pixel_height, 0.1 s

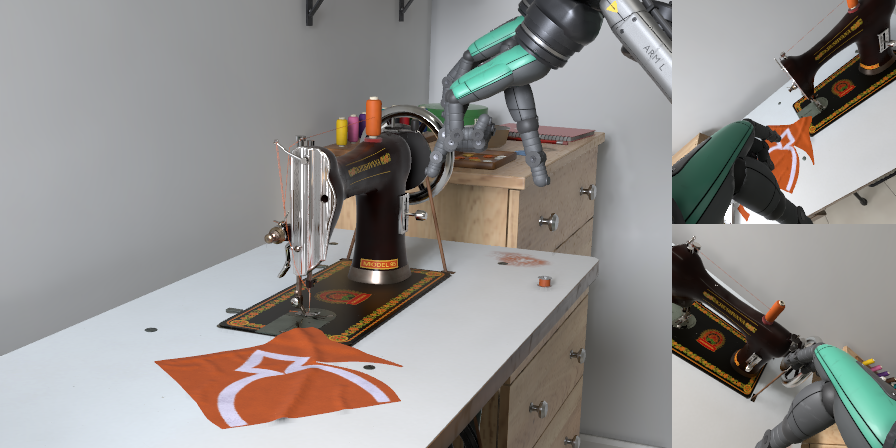R 212 156 1467, 0 100 0, -91 0 42, 96, tips 15 -12 123, 21 106 124, 4 106 125, -13 107 122, -28 104 102. L 157 178 1102, 0 100 0, 91 0 -42, 71, tips 15 12 123, 15 -105 124, 6 -43 76, -10 -40 69, -22 -39 61. Camera 399, 0 21 98, 100 -1 0

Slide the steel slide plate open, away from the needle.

R488112242 L474175215502499499493t500495501i500503501m500500498r500499497l501500499
